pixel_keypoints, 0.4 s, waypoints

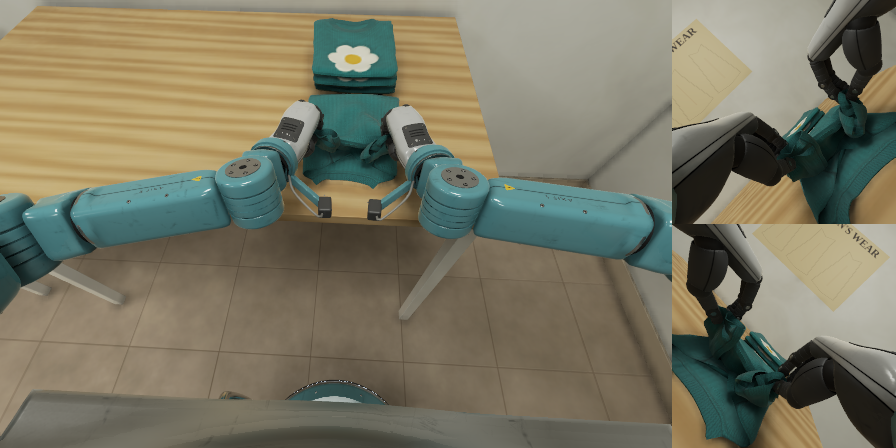R 97 -146 546, -5 -10 99, -15 -98 -10, 0, tips 16 47 121, 22 59 126, 4 52 122. L -42 -153 548, 10 -9 99, -23 97 12, 0, tips 17 -45 121, 21 -60 126, 5 -59 125. Base. Camera 1267, 0 -51 -86

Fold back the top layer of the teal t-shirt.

R570378520553399516551382514t505530482i497472486m501492496 L460371522474393517477377515t503471483i498527487m500513494
